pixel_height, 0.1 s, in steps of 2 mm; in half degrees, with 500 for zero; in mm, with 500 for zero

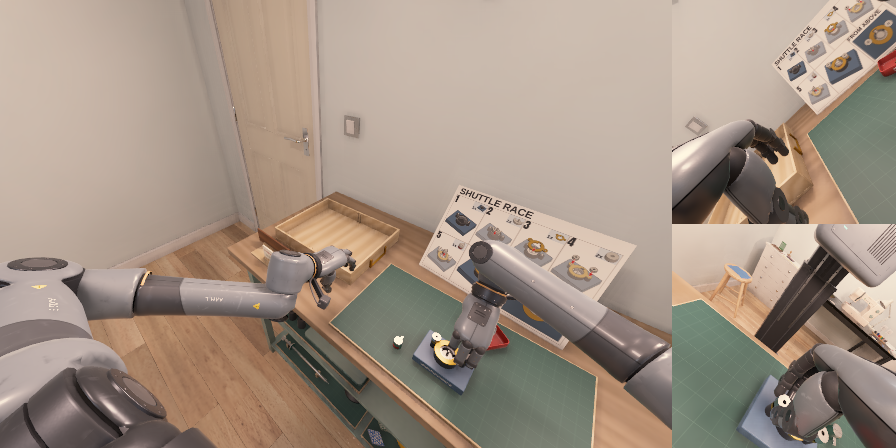R 293 564 296, 0 100 0, -66 0 -75, 11, tips 17 34 123, 25 60 124, 6 62 124, -13 40 64. L 8 515 484, 13 94 32, -64 32 -70, 69, tips 16 -4 124, 27 -89 125, 6 -89 125, -13 -40 67. Camera 1440, 0 57 82, 100 0 0

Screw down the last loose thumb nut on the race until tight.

R467354438500532500489t502520493i499491497m500488496r500500498 L338276463500500500501t500500500i500500500m500500500r500500500
